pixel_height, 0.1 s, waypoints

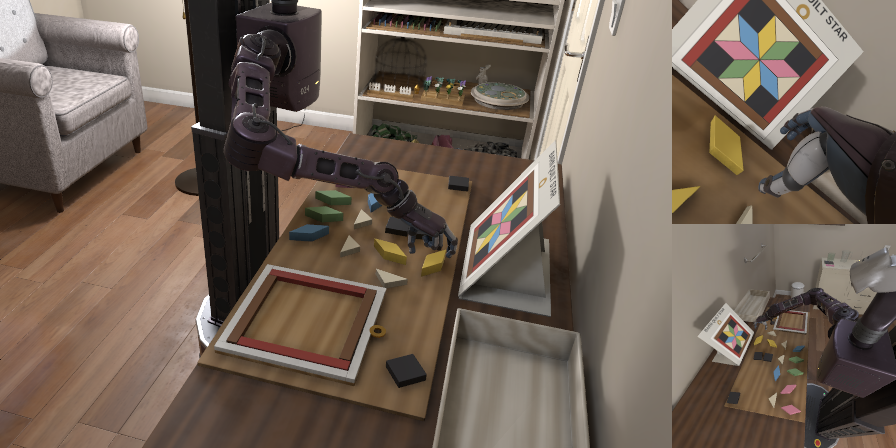R 225 728 1047, 14 99 -2, 96 -14 -24, 64, tips 13 1 104, 20 78 105, 5 77 105, -8 34 55, -18 33 50. Base. Camera 824, 2 54 84, 100 -3 0

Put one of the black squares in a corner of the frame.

R456218097501497508501t500499500i500500500m500500500r500500500l500500499 B500500500
